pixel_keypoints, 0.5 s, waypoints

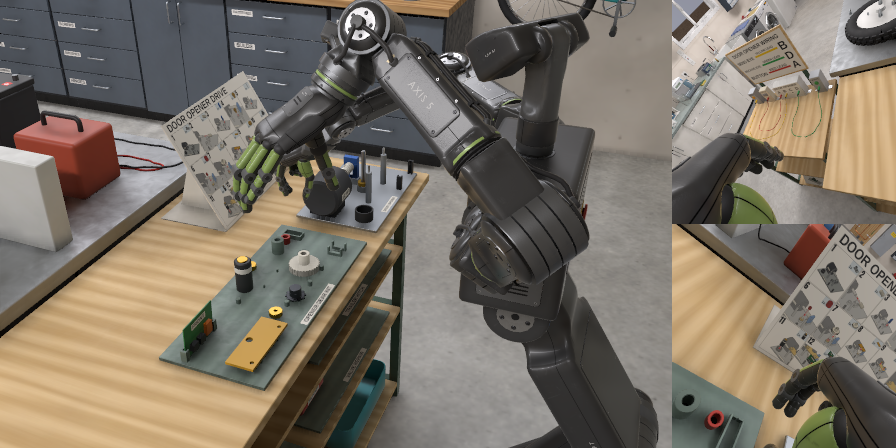R -94 -77 1720, 1 85 52, -89 -23 40, 33, tips 15 23 124, 24 71 126, 6 71 126, -10 40 66, -21 39 60. L -60 -45 923, 1 86 51, 95 -16 25, 96, tips 15 12 123, 21 -106 124, 4 -106 125, -13 -107 122, -28 -104 102. Base. Camera 939, -1 -86 -51

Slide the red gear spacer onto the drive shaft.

R445426498459496499435490496t500500500i500500500m500500500r500500500l500500500 L448314500 B500500500
